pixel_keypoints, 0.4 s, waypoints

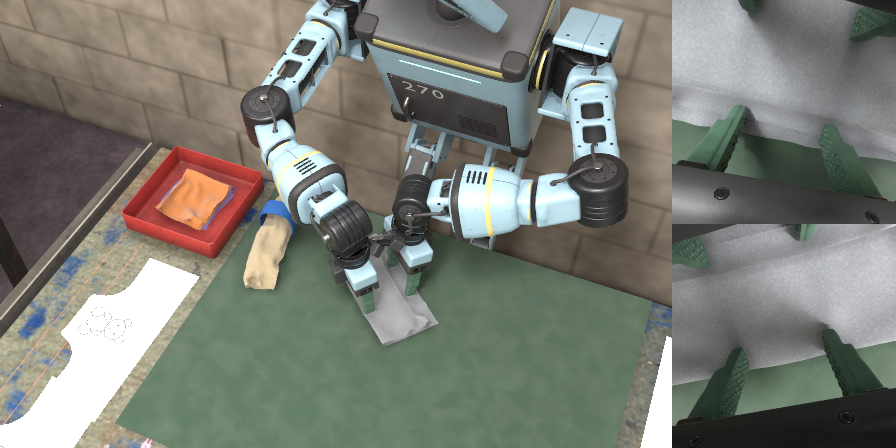R 47 131 1588, 14 61 78, 39 69 -61, 66. L 128 100 1612, -5 68 73, -40 -69 61, 66. Base. Camera 2158, -3 -66 -75

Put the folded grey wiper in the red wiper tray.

R516548503514579503533627502 L571516503
